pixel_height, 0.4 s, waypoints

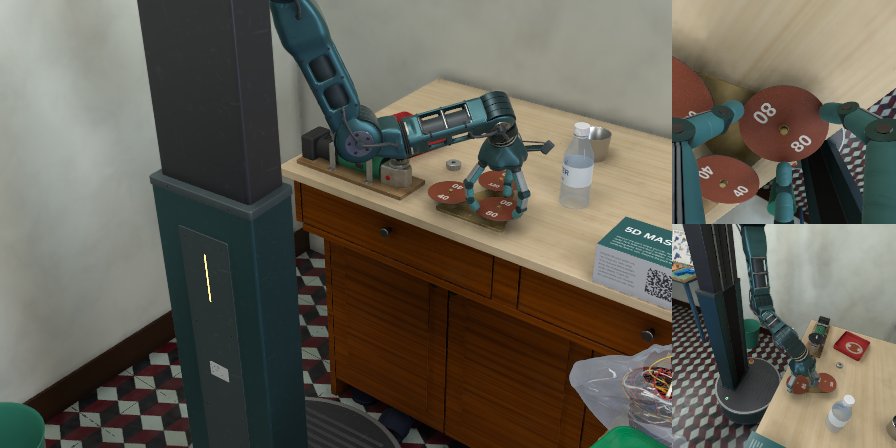R 305 959 1666, 0 100 0, -44 0 -90, 85, tips 0 -53 152, 42 24 152, -43 25 152. Base. Camera 1014, -2 51 86, 100 3 0

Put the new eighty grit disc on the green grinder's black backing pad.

R499201055500500500488t500508500i496498501m504498501 B500500500
